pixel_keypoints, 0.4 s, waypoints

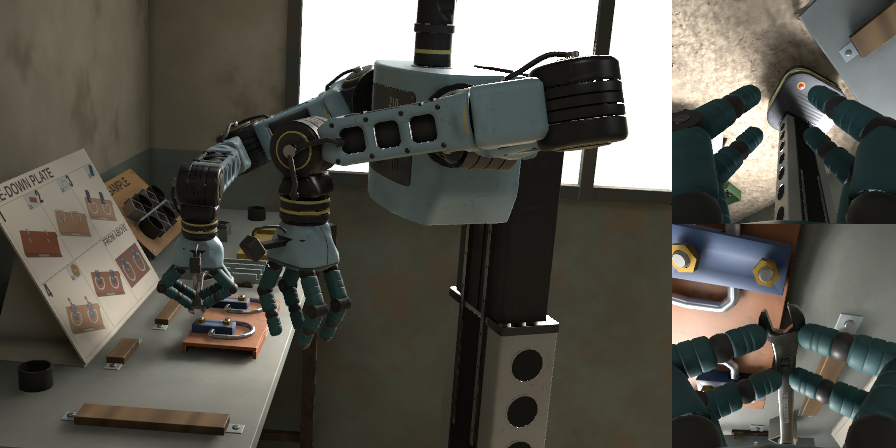R -238 143 1478, -8 94 34, -99 -4 -11, 18, tips 19 -18 108, 19 16 108, -19 11 109, -19 -9 109. L -42 125 1048, -4 97 23, -70 -19 69, 33, tips 19 25 131, 19 -25 131, -19 -25 131, -19 25 131. Base. Camera 546, 4 -97 -24

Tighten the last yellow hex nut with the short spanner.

R365534497369630496356630498t500510493i500486489m500482482r500515487 L467509500449642501480662499t500500500i500500500m500499500r500500500 B500500500
